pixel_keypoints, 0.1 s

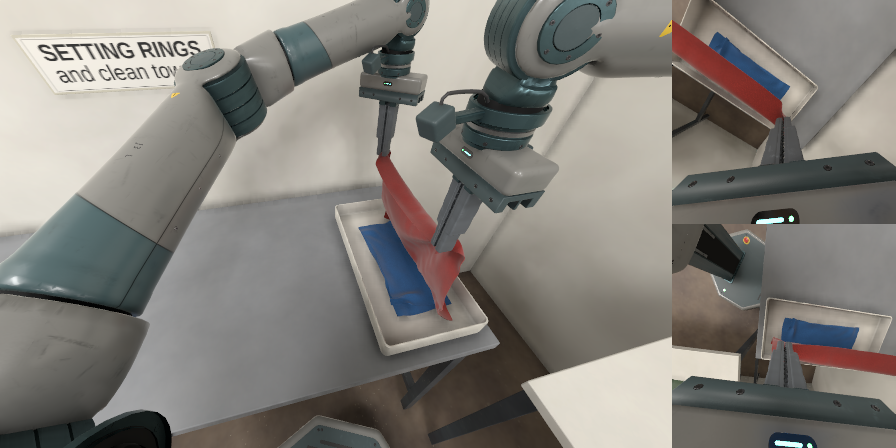R 166 27 366, 0 71 70, -22 -68 70, 2. L 119 -186 592, 2 71 70, -85 -36 39, 3. Base. Camera 1350, 0 -73 -68

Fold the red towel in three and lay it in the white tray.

R598455542578552533574539524 L533331524523402520534407516 B500500500
